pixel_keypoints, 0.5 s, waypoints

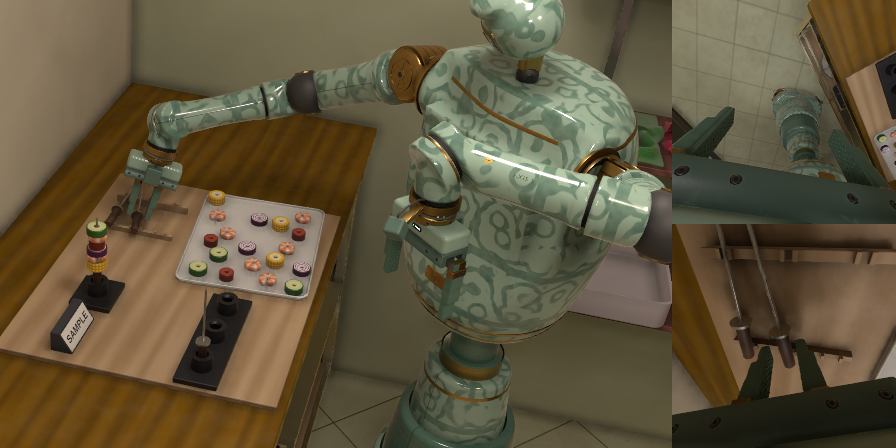R -414 -28 2178, -36 88 31, 92 29 25, 28. L 115 87 1451, -12 83 54, -58 -50 64, 110. Base. Camera 1254, 12 -83 -54

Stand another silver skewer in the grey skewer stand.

R318416505297489506306493503 L595484500 B500500500
